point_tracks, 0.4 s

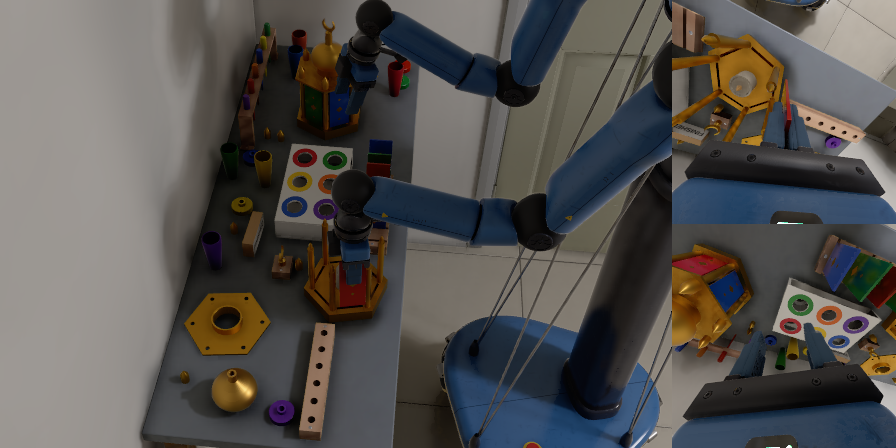R 25 -277 1882, -23 62 75, 37 77 -52, 54. L 32 96 1616, 1 68 73, 12 73 -68, 8. Base. Camera 1404, 0 -68 -73
0: (360.1, 56.2, 1.792)
1: (340.0, 86.2, 1.902)
2: (352.5, 109.6, 1.863)
10: (352.1, 231.2, 1.528)
11: (353.1, 279.5, 1.607)
12: (351.1, 268.3, 1.626)
base: (0.000, 0.000, 0.000)

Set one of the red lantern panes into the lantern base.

0: (360.4, 56.1, 1.792)
1: (340.2, 86.1, 1.901)
2: (352.7, 109.5, 1.863)
10: (350.3, 231.7, 1.558)
11: (350.4, 277.4, 1.640)
12: (349.0, 269.5, 1.653)
